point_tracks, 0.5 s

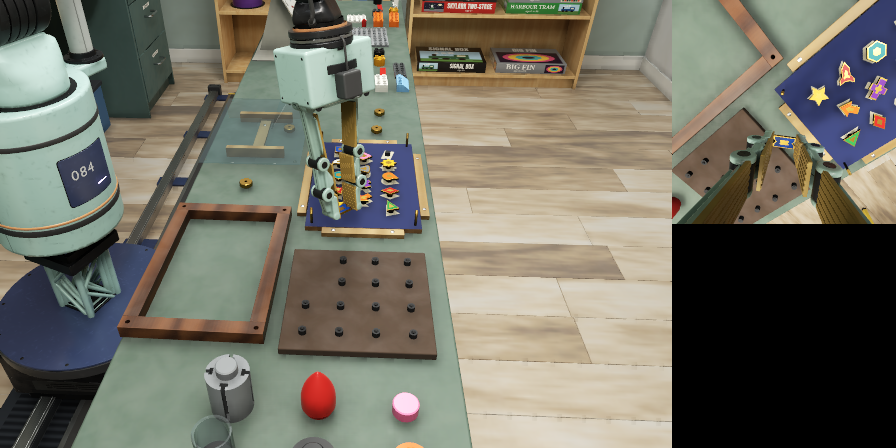R 8 -41 899, 11 89 44, 77 -36 53, 31. Base. Camera 589, 0 -80 -60
0: (330.9, 124.4, 0.846)
1: (327.3, 202.9, 0.886)
2: (351.9, 192.1, 0.913)
base: (0.000, 0.000, 0.000)

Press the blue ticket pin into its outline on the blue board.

0: (358.5, 88.3, 0.956)
1: (365.5, 155.4, 1.009)
2: (370.7, 150.7, 1.023)
